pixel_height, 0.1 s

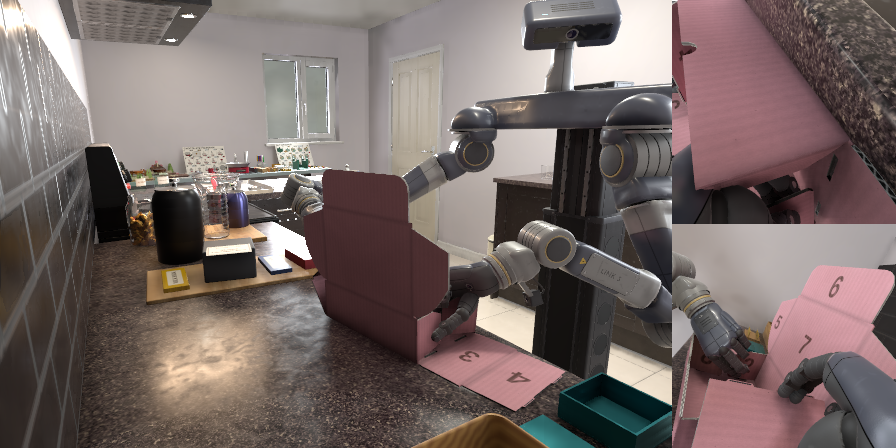R 13 248 835, 38 82 -43, 15 -52 -84, 69, tips 14 5 124, 22 88 125, 8 91 125, -10 40 66, -21 39 59. L 147 319 619, -56 53 -63, 71 -7 -70, 0, tips 13 -39 124, 24 -51 125, 5 -50 123, -10 -43 56, -22 -42 51. Base. Camera 350, 0 22 98, 100 2 0

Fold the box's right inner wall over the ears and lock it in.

R346257097489488507501t500500500i501500500m500502501r500500501l500500500 L430339019499501500500t507464481i494518490m499515491r500501500l501501500 B500500500
